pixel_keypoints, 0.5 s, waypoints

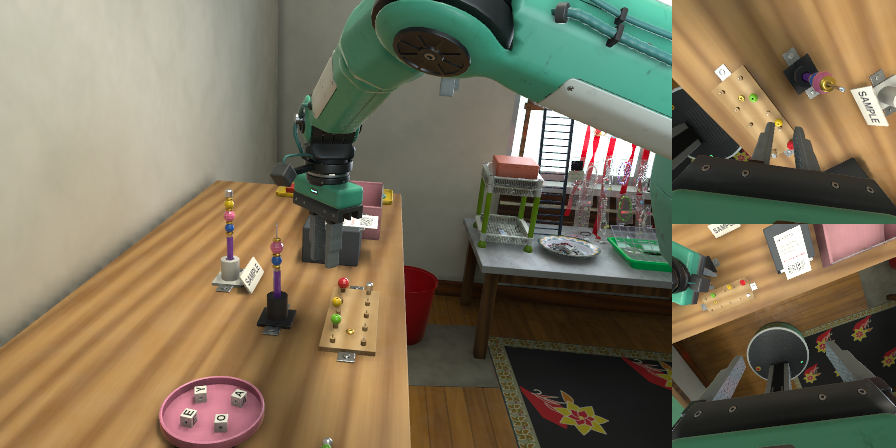R 187 -227 865, -5 94 33, 28 -31 91, 110. L -18 49 812, -5 94 33, -62 -29 73, 26. Base. Camera 414, 5 -94 -33

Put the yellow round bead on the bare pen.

R621175499609297500615289500 L504482535489583528512595539 B500500500
